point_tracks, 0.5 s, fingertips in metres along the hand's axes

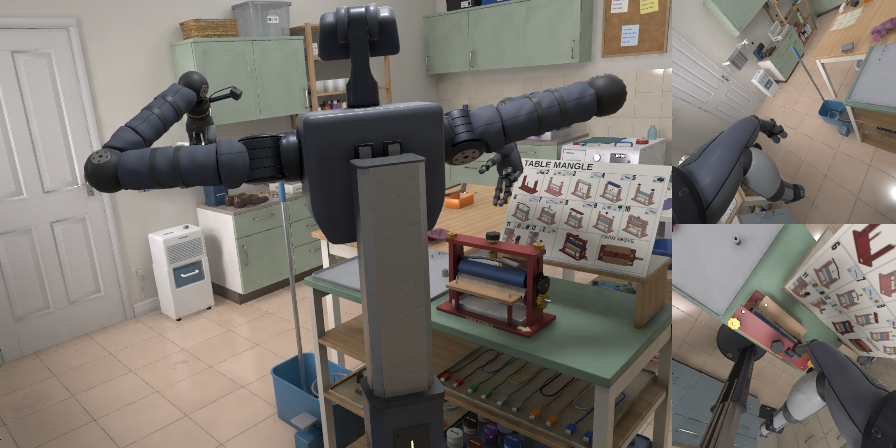R 421 -101 1478, -53 72 -46, 52 70 49, 96, tips 15 -12 123, 24 105 124, 6 107 125, -10 41 66, -22 39 60. L -338 -176 1482, 8 96 26, 19 24 -95, 75, tips 15 -2 125, 24 -92 125, 6 -92 126, -10 -40 66, -21 -40 59. Base. Camera 701, -8 -96 -26
0: (506.7, 156.5, 1.533)
1: (481.5, 169.8, 1.449)
2: (497.9, 201.0, 1.506)
3 thumb: (0.015, -0.012, 0.123)
4 index: (0.024, 0.105, 0.124)
5 middle: (0.006, 0.107, 0.125)
6 ring: (-0.010, 0.041, 0.066)
7 little: (-0.022, 0.039, 0.060)
10: (204.6, 113.5, 1.450)
11: (210.3, 160.5, 1.436)
12: (211.2, 156.0, 1.527)
13 thumb: (0.015, -0.002, 0.125)
14 index: (0.024, -0.092, 0.125)
15 middle: (0.006, -0.092, 0.126)
16 ring: (-0.010, -0.040, 0.066)
17 little: (-0.021, -0.040, 0.059)
base: (0.000, 0.000, 0.000)

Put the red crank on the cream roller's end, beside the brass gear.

0: (506.8, 156.5, 1.532)
1: (481.6, 169.9, 1.449)
2: (498.0, 201.0, 1.506)
3 thumb: (0.015, -0.013, 0.123)
6 ring: (-0.010, 0.040, 0.066)
7 little: (-0.021, 0.039, 0.060)
10: (204.8, 113.4, 1.450)
11: (210.5, 160.5, 1.436)
12: (211.4, 156.0, 1.527)
base: (0.000, 0.000, 0.221)
